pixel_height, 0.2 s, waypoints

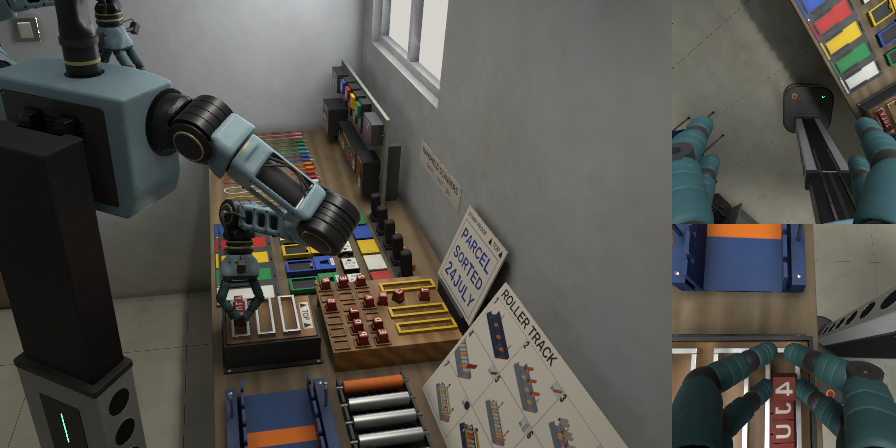R -193 848 1100, 2 88 -47, -98 -7 -18, 4, tips 19 -13 128, 19 8 126, -19 16 130, -19 -16 131. L -511 447 1473, 0 100 0, 91 0 -42, 112, tips 19 66 131, 19 -66 131, -19 -66 131, -19 66 131. Base. Camera 911, 1 49 87, 100 -2 0

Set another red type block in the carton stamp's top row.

R241315058499500506507t500501499i500499500m500485494r500515494 L118081464
